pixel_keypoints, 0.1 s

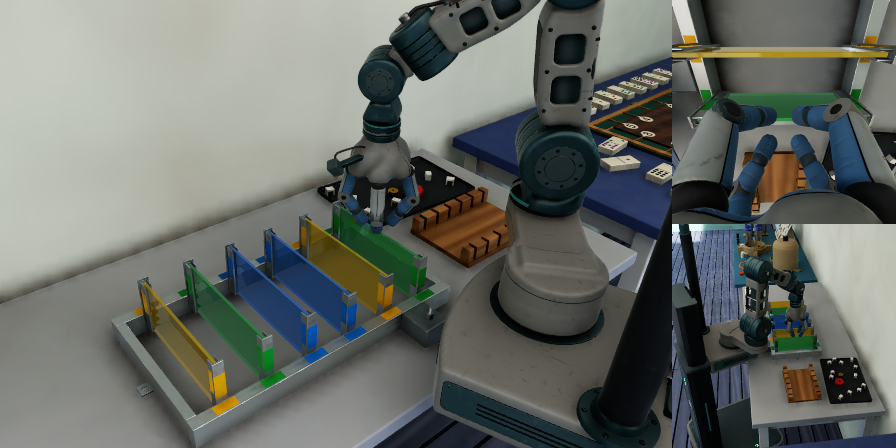R 72 -13 1068, 0 81 58, 10 -58 81, 30, tips 0 -24 157, 25 0 158, 0 25 158, -25 0 157. Base. Camera 692, 2 -84 -54

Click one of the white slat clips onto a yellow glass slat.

R543395498539496500541473496t500500500i500500500m500500500r499500500 B500500500
